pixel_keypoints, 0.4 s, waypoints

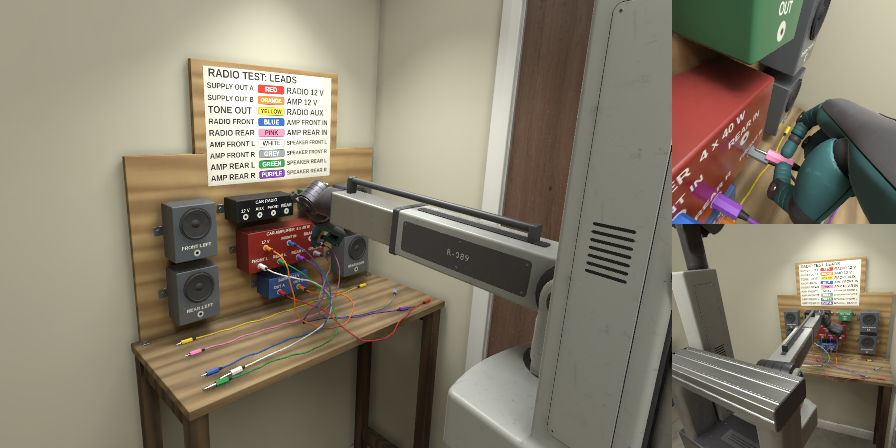R -47 68 1303, -31 81 49, 69 -16 71, 0, tips 18 39 105, 21 58 103, 7 33 70, -8 29 64, -17 31 56. Base. Camera 1419, 2 -97 -24

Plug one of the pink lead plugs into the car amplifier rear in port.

R496483500481534500486532500t502514490i500488492m500500500r500500499l501500501
